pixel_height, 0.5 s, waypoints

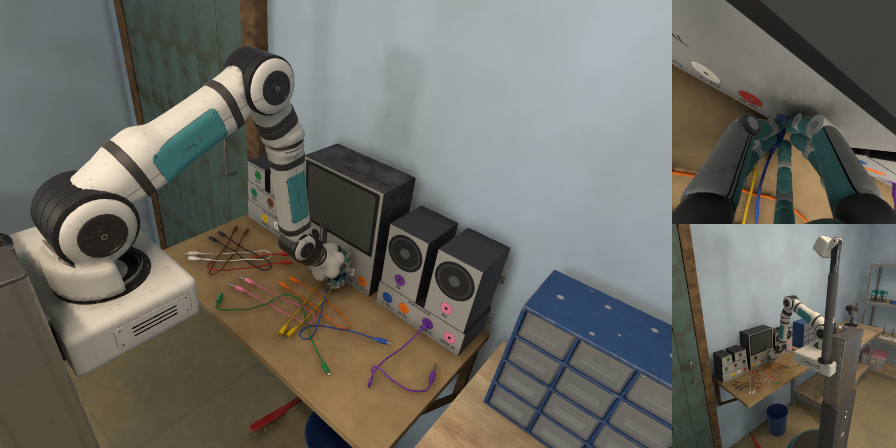R 72 796 961, 49 73 48, 50 21 -84, 16, tips 0 -16 147, 15 -5 147, 10 13 147, -9 14 147, -16 -6 147. Base. Camera 853, 4 55 83, 100 -7 0

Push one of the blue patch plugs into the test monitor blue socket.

R341270062520500479501t500500499i500499500m499500499r496476489l512522488 B500500500
